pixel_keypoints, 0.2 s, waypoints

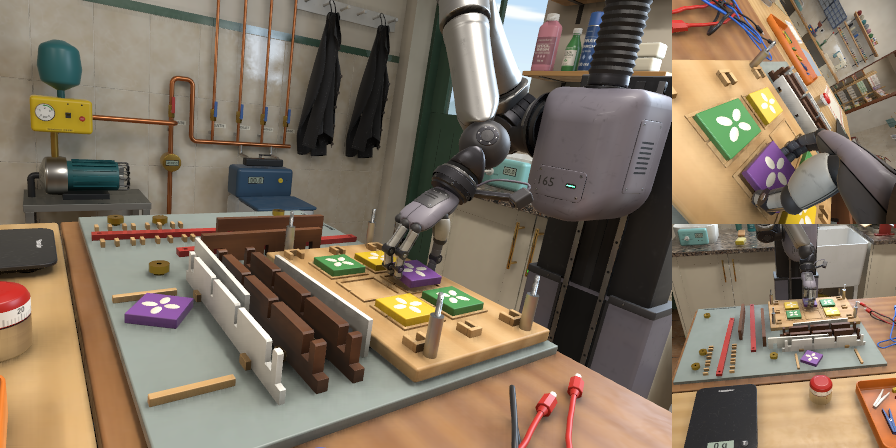R 111 62 640, -16 93 33, -83 6 -56, 51, tips 16 8 105, 17 72 105, 3 72 105, -9 34 55. Base. Camera 261, 12 -96 -25

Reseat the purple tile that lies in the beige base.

R594446503589563499561572510t500513499i500492500m500494499r500500500 B500500500
